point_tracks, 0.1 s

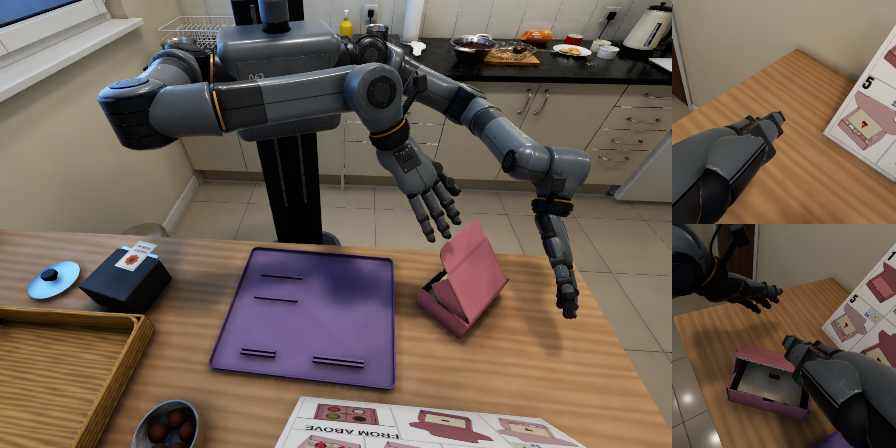R 155 -64 597, 16 33 93, 52 77 -37, 29, tips 58 103 74, 33 143 96, 6 153 102, -22 144 97. L 351 106 586, -66 69 31, -66 -72 20, 28, tips 58 -103 74, 33 -142 96, 6 -153 101, -22 -144 97. Camera 1481, -1 -69 -73
0: (419.6, 158.2, 0.486)
1: (406.4, 181.6, 0.606)
2: (421.5, 199.7, 0.588)
3: (0.058, 0.103, 0.074)
4: (0.033, 0.143, 0.096)
5: (0.006, 0.153, 0.102)
6: (-0.022, 0.144, 0.097)
10: (572.7, 236.1, 0.549)
11: (507.1, 268.5, 0.591)
12: (526.5, 287.4, 0.581)
13: (0.058, -0.103, 0.074)
14: (0.033, -0.142, 0.096)
15: (0.006, -0.153, 0.101)
16: (-0.022, -0.144, 0.097)

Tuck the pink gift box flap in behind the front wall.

0: (431.4, 152.6, 0.500)
1: (401.9, 177.6, 0.618)
2: (417.4, 195.7, 0.606)
3: (0.059, 0.103, 0.074)
10: (576.9, 240.2, 0.539)
11: (504.2, 262.9, 0.595)
12: (520.4, 284.4, 0.583)
14: (0.034, -0.142, 0.096)
15: (0.006, -0.153, 0.102)
16: (-0.021, -0.144, 0.097)
